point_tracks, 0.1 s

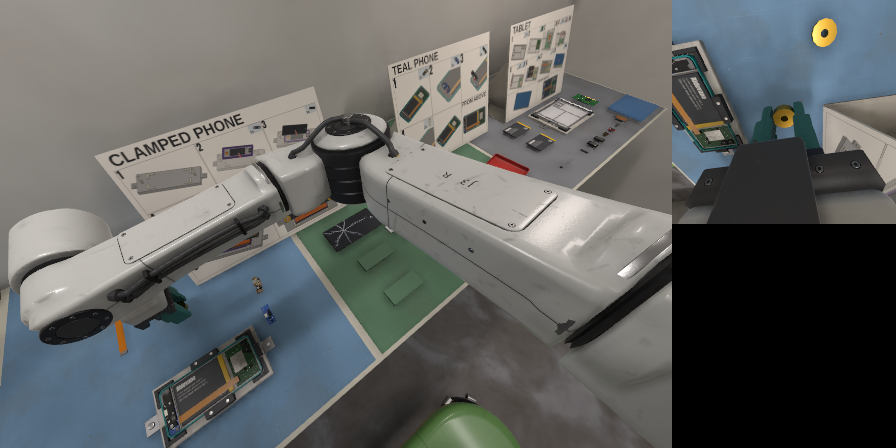R -298 159 442, 0 57 82, -59 -66 46, 25. Base. Head -35 55. Camera 517, 0 -57 -82
0: (132.3, 284.4, 0.344)
1: (180.4, 317.5, 0.432)
2: (173.8, 297.6, 0.452)
base: (0.000, 0.000, 0.000)
head: (-0.611, 0.961)

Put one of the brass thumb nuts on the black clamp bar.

0: (144.1, 262.7, 0.324)
1: (190.7, 295.9, 0.418)
2: (185.8, 287.8, 0.426)
